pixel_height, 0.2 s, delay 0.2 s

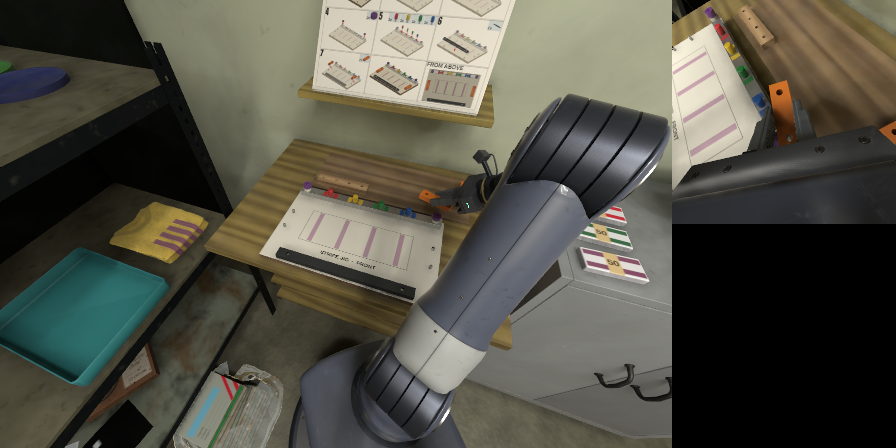R 282 504 526, -58 65 49, 62 -2 78, 25. Base. Camera 601, 0 76 65, 100 0 0

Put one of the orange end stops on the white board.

R435205100502533499475
